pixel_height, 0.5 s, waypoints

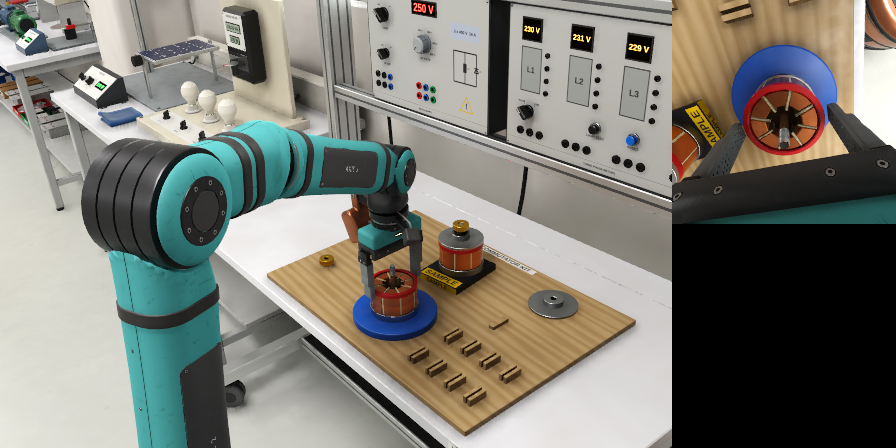R 43 706 1081, 0 100 0, -81 0 -58, 98. Camera 796, -4 47 88, 100 9 0

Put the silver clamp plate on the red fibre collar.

R392268114500500500500
